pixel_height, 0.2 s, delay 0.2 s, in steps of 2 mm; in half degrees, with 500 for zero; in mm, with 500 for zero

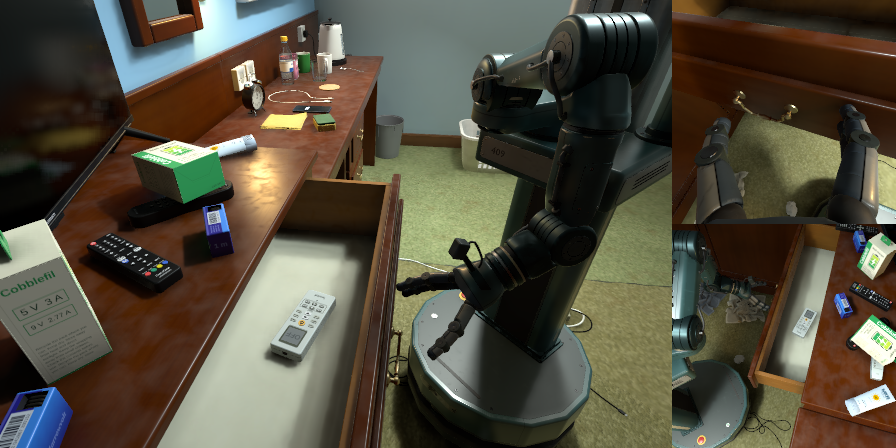R 114 442 402, -83 53 -15, -17 0 99, 106, tips 0 -63 122, 10 62 123, -10 63 123. Camera 1240, -1 56 83, 100 3 0

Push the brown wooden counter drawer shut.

R362308399500499500500t500499500i500500500m500500500
